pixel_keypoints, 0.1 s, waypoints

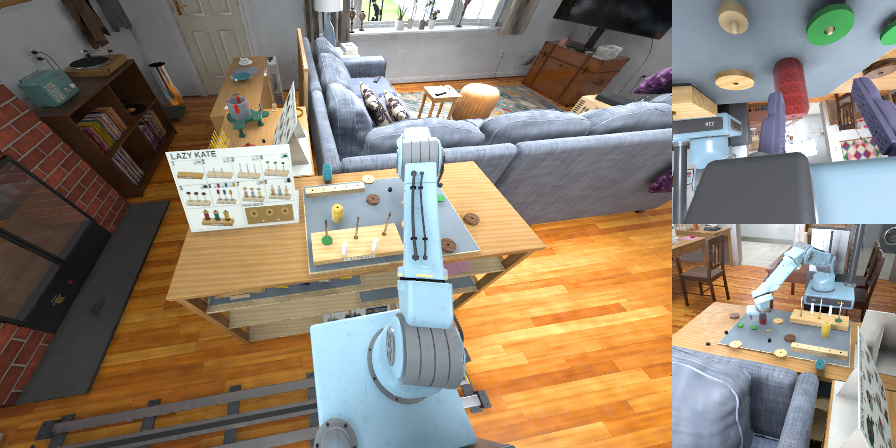R 324 -129 897, 25 89 37, 88 -37 29, 55. Base. Head -10 52. Camera 716, 0 -62 -79

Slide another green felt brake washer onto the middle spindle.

R579408518576456518590447518 B500501500 E499500
